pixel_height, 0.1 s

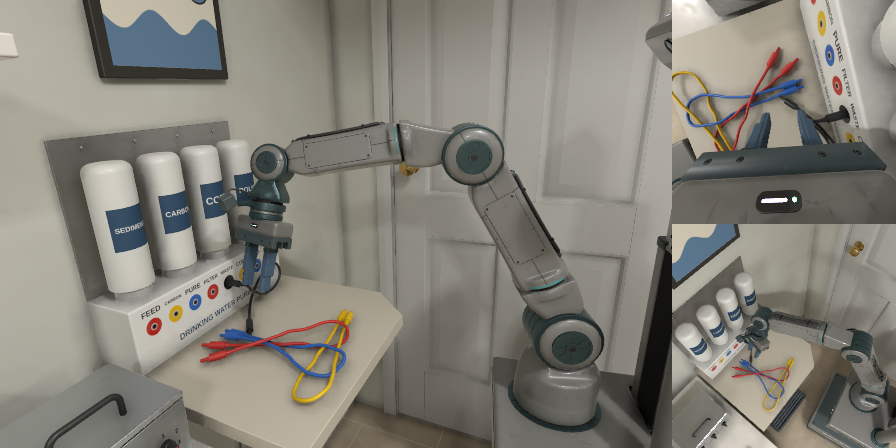R -172 322 707, -22 95 -24, -76 -1 65, 38. Base. Camera 424, -2 29 96, 100 6 0

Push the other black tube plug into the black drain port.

R253281100505492502502
